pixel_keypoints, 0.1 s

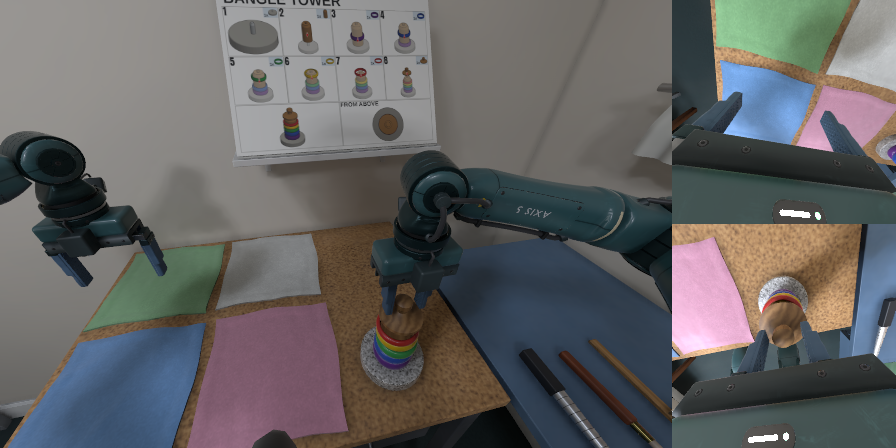R 109 125 404, 1 82 57, 98 -13 17, 45. L -376 86 445, 0 82 57, 98 -12 17, 110. Base. Head -12 35. Camera 1306, 0 -82 -57

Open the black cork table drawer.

R582517476549611480587602480 L249486500 B500500500 E500501
